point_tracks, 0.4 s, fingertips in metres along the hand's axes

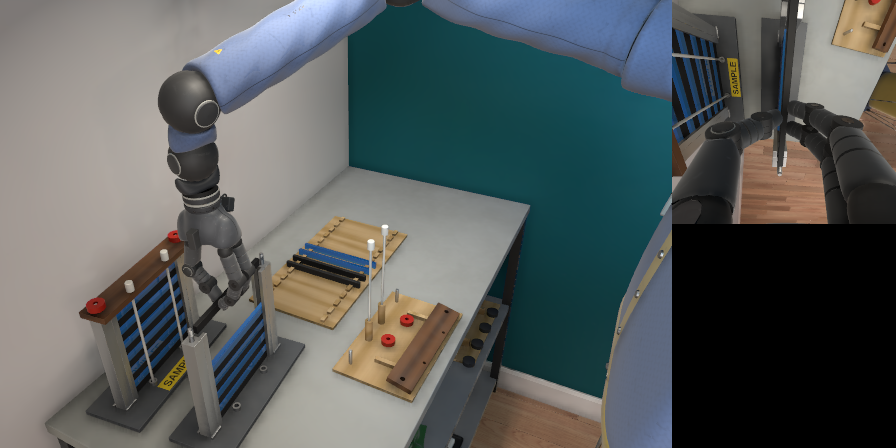R -203 123 1042, 7 86 50, 93 13 -35, 3, tips 0 -13 176, 15 13 177, -15 12 178. Base. Camera 907, -2 -86 -52
0: (208.6, 234.4, 0.982)
1: (215.1, 290.8, 1.046)
2: (226.2, 293.1, 1.038)
3 thumb: (0.000, -0.013, 0.176)
4 index: (0.015, 0.013, 0.177)
5 middle: (-0.015, 0.012, 0.178)
base: (0.000, 0.000, 0.000)

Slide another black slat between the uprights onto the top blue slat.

0: (208.4, 238.3, 0.987)
1: (216.4, 294.6, 1.050)
2: (226.0, 296.4, 1.043)
3 thumb: (0.000, 0.003, 0.168)
4 index: (0.015, 0.002, 0.172)
5 middle: (-0.015, 0.000, 0.173)
